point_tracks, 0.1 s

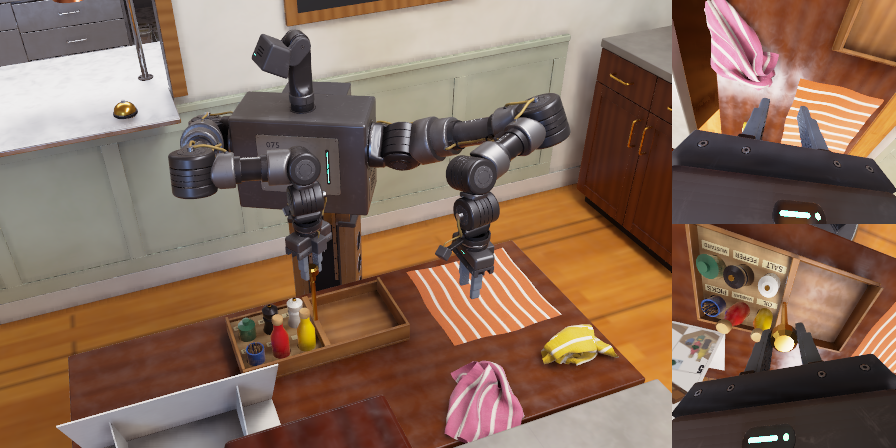R -60 113 1686, 4 82 57, 67 -45 59, 32. L 302 141 1572, 4 82 58, -32 -53 78, 40. Base. Camera 1272, -4 -82 -57
0: (306.9, 229.3, 1.618)
1: (302.7, 274.8, 1.671)
2: (317.6, 264.3, 1.702)
10: (472.3, 243.0, 1.503)
11: (462.3, 277.6, 1.596)
12: (474.7, 293.6, 1.549)
base: (0.000, 0.000, 0.000)

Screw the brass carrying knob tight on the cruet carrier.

0: (307.0, 229.3, 1.618)
1: (300.2, 276.8, 1.666)
2: (320.2, 262.6, 1.707)
10: (472.2, 243.0, 1.503)
11: (462.2, 277.5, 1.596)
12: (474.7, 293.5, 1.549)
